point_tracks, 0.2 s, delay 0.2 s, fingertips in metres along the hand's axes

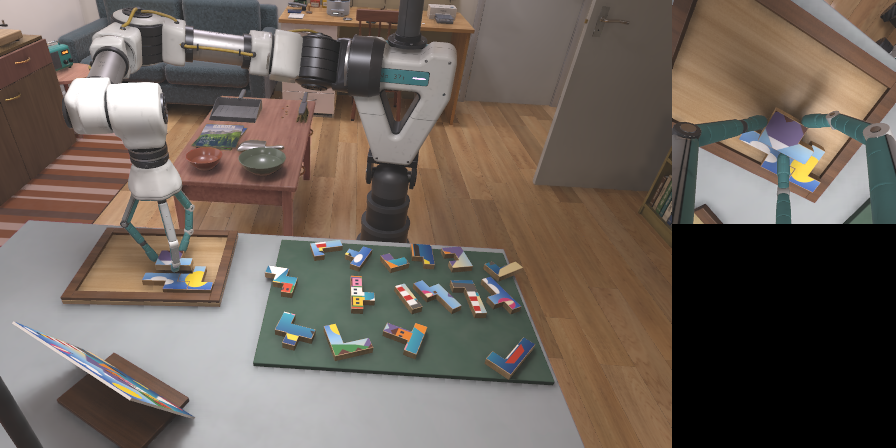R -314 61 875, -5 82 58, 100 3 5, 47, tips 0 -29 199, 26 15 199, -27 15 199. Base. Camera 615, 4 -82 -58
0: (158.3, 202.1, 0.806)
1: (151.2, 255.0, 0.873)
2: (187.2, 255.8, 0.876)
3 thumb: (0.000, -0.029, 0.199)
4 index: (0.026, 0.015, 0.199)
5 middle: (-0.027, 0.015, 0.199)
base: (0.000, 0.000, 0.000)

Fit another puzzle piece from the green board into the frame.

0: (160.0, 206.3, 0.812)
1: (156.9, 258.7, 0.880)
2: (184.6, 259.2, 0.882)
3 thumb: (0.000, -0.028, 0.199)
4 index: (0.024, 0.013, 0.199)
5 middle: (-0.024, 0.015, 0.199)
